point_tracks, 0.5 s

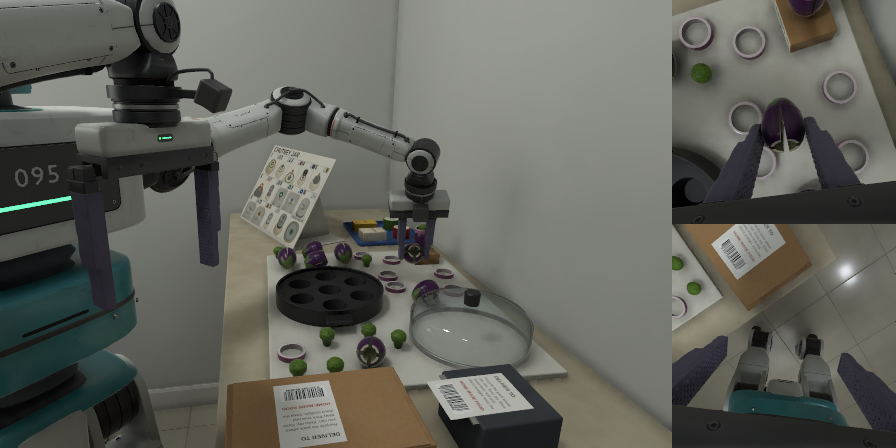R -195 55 502, -2 96 28, -52 23 -82, 128. L 187 70 1078, 2 81 58, 100 -1 -3, 48. Base. Camera 455, 2 -96 -28
0: (151.5, 165.8, 0.468)
1: (210.8, 253.3, 0.563)
2: (98.6, 296.1, 0.441)
10: (416.7, 210.7, 1.008)
11: (426.6, 251.9, 1.077)
12: (398.4, 252.0, 1.079)
base: (0.000, 0.000, 0.000)

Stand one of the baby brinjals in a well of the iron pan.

0: (151.5, 165.7, 0.468)
1: (210.8, 253.3, 0.563)
2: (98.7, 296.0, 0.441)
10: (399.9, 199.1, 1.018)
11: (412.8, 247.4, 1.057)
12: (385.3, 248.5, 1.056)
